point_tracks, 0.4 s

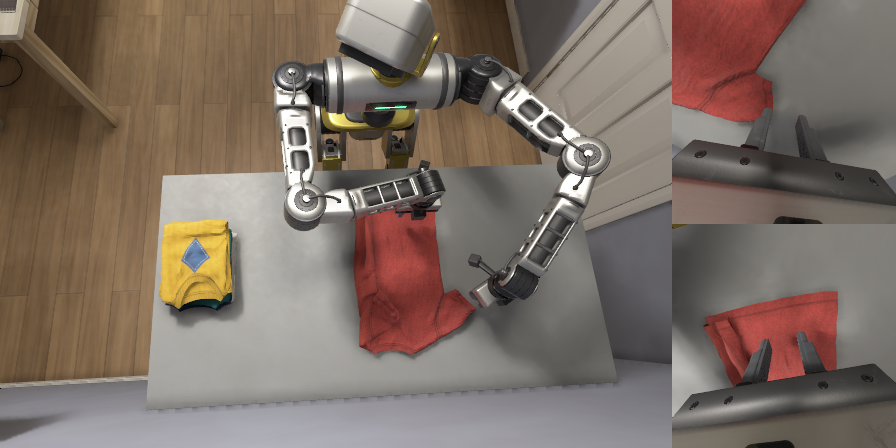R 203 -32 1074, -4 26 96, 100 -5 5, 36. L 384 176 1023, -4 26 97, 84 -52 17, 35. Base. Camera 1902, 4 -26 -96
0: (418.3, 197.6, 0.958)
1: (397.7, 212.1, 1.072)
2: (417.7, 211.2, 1.075)
10: (499.4, 284.8, 0.908)
11: (487.0, 283.6, 1.028)
12: (471.1, 295.0, 1.019)
base: (0.000, 0.000, 0.000)

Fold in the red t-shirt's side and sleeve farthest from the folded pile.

0: (435.0, 194.3, 0.998)
1: (413.4, 208.5, 1.112)
2: (432.7, 207.9, 1.115)
10: (487.9, 300.6, 0.930)
11: (476.6, 297.3, 1.051)
12: (461.7, 309.4, 1.041)
